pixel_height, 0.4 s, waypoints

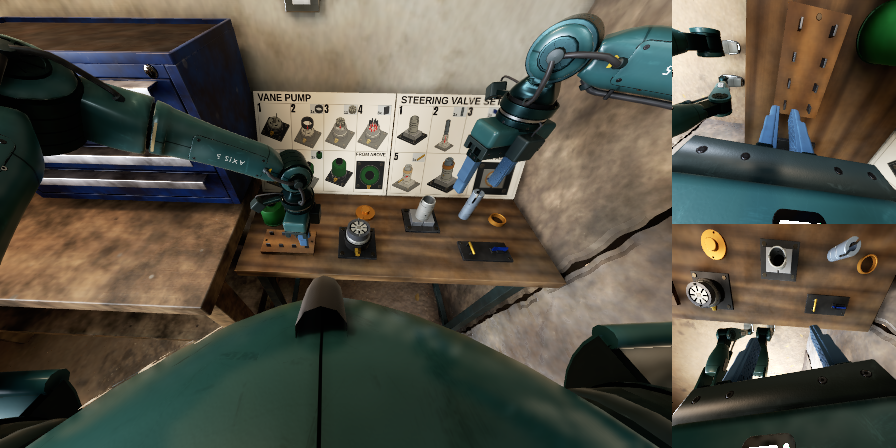R 276 286 337, -1 100 -1, 97 1 26, 70. L -79 467 336, 0 100 0, 10 0 100, 14. Base. Head -3 51. Camera 530, 0 78 63, 100 0 0

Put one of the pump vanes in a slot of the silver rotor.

R477181244 L303239055500494500500
